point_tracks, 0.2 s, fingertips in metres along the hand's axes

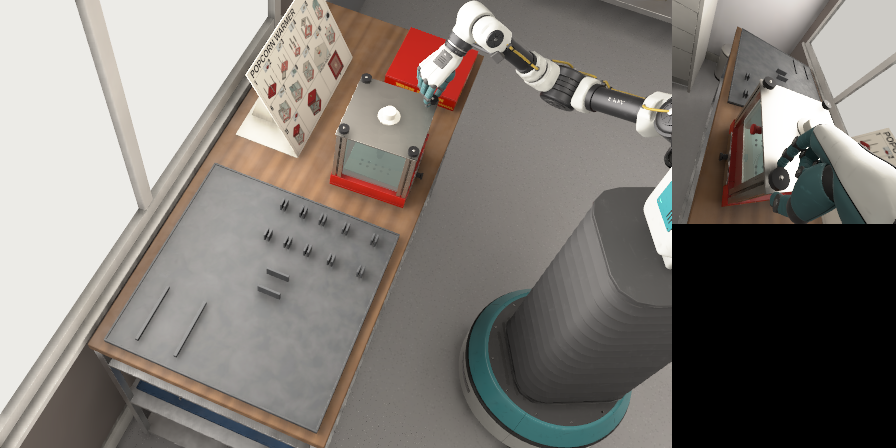R 249 -323 1790, -8 51 86, -76 53 -38, 17, tips 10 24 125, 19 68 125, 7 44 70, -10 41 62, -21 41 56. Base. Camera 1583, 8 -51 -86
0: (441.9, 64.0, 1.687)
1: (437.2, 93.7, 1.797)
2: (427.0, 100.4, 1.783)
3 thumb: (0.010, 0.024, 0.125)
4 index: (0.019, 0.068, 0.125)
5 middle: (0.007, 0.044, 0.070)
6 ring: (-0.010, 0.041, 0.062)
7 little: (-0.021, 0.041, 0.056)
base: (0.000, 0.000, 0.000)

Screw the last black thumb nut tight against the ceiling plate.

0: (441.9, 64.1, 1.687)
1: (435.9, 94.7, 1.795)
2: (428.4, 99.6, 1.785)
3 thumb: (-0.002, 0.032, 0.125)
4 index: (0.031, 0.061, 0.125)
